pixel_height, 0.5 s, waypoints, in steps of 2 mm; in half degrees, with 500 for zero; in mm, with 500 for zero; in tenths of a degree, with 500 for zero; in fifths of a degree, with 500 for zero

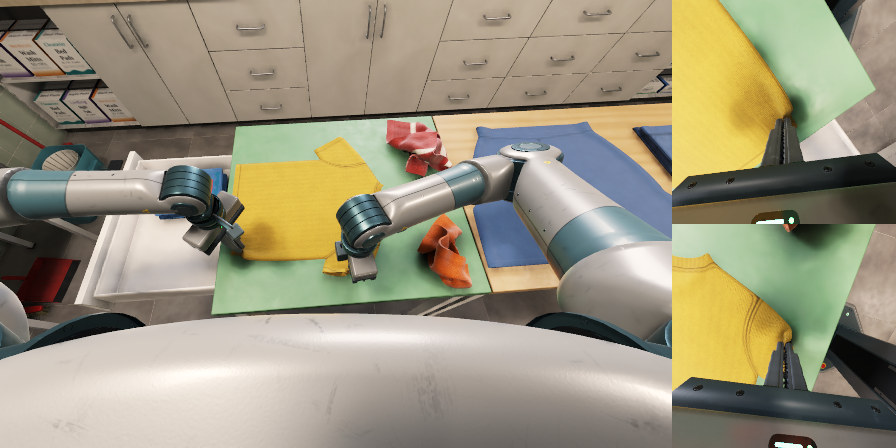R 45 633 194, 1 100 0, 18 0 -98, 3. L -257 633 253, 0 100 0, -44 0 -90, 3. Base. Head 0 63. Camera 1468, 0 89 45, 100 0 0

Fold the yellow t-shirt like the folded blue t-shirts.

R353265419500500501497 L237245417499499500501 B500500500
